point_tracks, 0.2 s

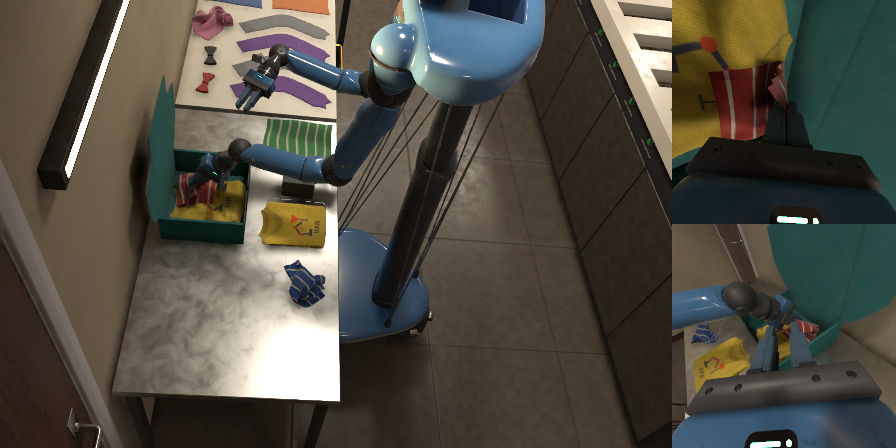R -299 -379 1996, -51 81 -28, -86 -46 21, 20. L -462 -136 2021, -76 40 52, -65 -46 -60, 7. Base. Camera 1653, 13 -60 -79
0: (262.2, 77.5, 2.030)
1: (247.2, 107.9, 1.992)
2: (236.9, 102.7, 2.001)
10: (217.5, 164.7, 1.959)
11: (190.0, 179.2, 2.013)
12: (196.5, 183.3, 2.029)
base: (0.000, 0.000, 0.000)

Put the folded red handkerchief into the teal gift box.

0: (262.2, 77.5, 2.030)
1: (247.2, 108.0, 1.992)
2: (236.9, 102.7, 2.001)
10: (221.0, 166.7, 1.967)
11: (193.7, 181.1, 2.021)
12: (199.4, 184.7, 2.036)
